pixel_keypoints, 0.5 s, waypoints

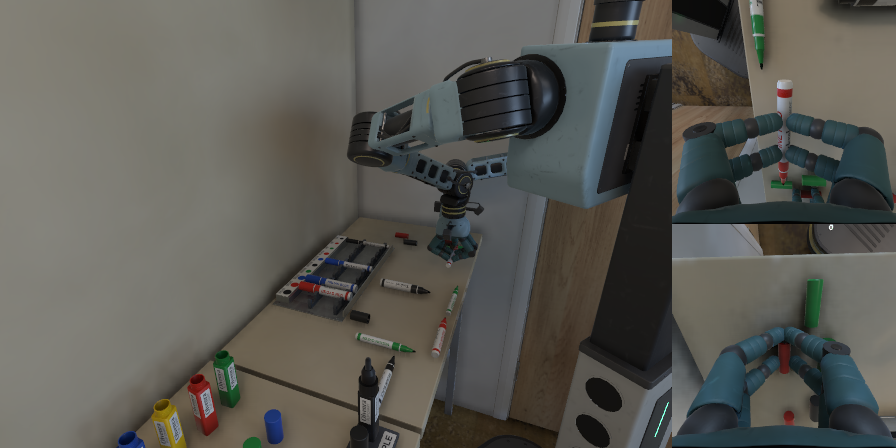R 356 51 1261, 3 92 40, -44 37 -82, 0, tips 18 -6 130, 19 6 131, -19 12 131, -19 -12 131. L 312 101 1078, 8 93 37, -90 -10 43, 2, tips 19 9 107, 19 -9 107, -19 -9 107, -19 9 107. Base. Camera 576, -4 -92 -40

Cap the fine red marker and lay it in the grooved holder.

R614452486612505487611509487t500507497i500489495m500486494r500514494 L584485509594548487599548488t500483484i500523473m500523473r500477472 B500500500
